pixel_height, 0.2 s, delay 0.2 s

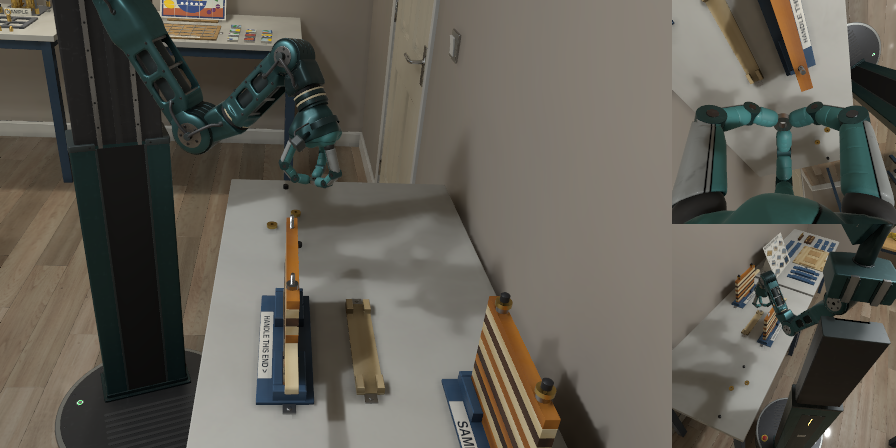R -9 562 1127, 1 100 1, -67 0 75, 15, tips 0 -17 136, 13 8 136, -14 8 136. Base. Camera 864, 3 50 87, 100 -6 0

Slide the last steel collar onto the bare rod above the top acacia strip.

R293195287499509501485t500504497i495495496m505495496 B500500500
